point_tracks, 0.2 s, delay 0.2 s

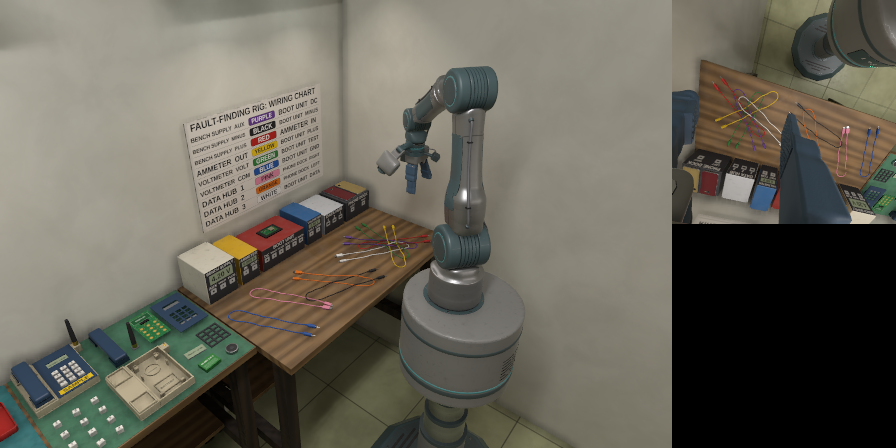R 262 -120 1629, 2 86 51, -64 40 -66, 90. Base. Camera 1087, -1 -86 -51
0: (413.2, 155.9, 1.568)
1: (419.1, 182.9, 1.665)
2: (402.2, 194.1, 1.593)
base: (0.000, 0.000, 0.000)

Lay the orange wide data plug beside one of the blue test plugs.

0: (413.1, 155.9, 1.567)
1: (419.1, 183.0, 1.664)
2: (402.1, 194.1, 1.591)
base: (0.061, 0.071, -0.001)
